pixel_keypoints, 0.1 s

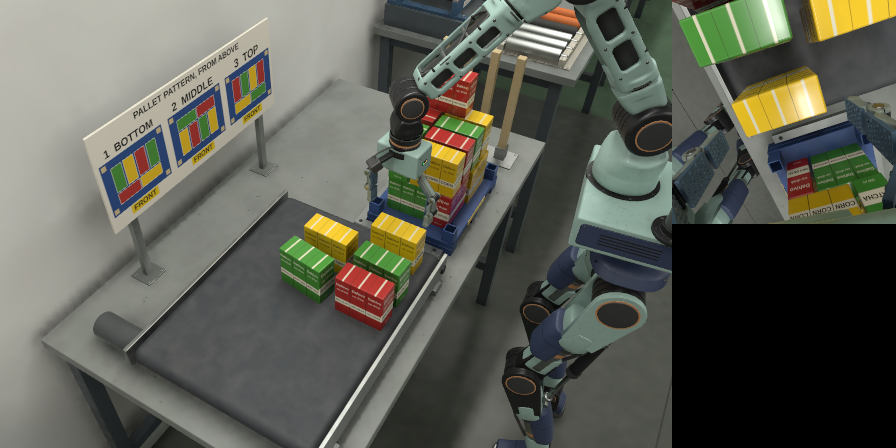R 138 -32 1359, 1 72 69, -81 -40 42, 128. Base. Camera 1065, 0 -73 -69

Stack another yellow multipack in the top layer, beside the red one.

R564427508590509509532472504 B500500500
